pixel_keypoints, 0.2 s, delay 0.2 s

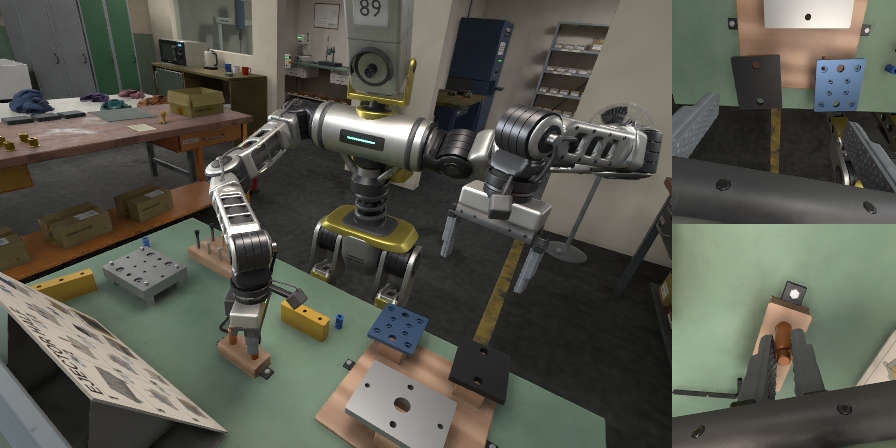R -156 226 667, -8 88 47, -2 47 -88, 15. L 229 65 551, -8 88 47, -72 -38 58, 110. Base. Camera 590, 9 -88 -47

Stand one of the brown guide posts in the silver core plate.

R405535443411613439407624456 L668456500 B500500500
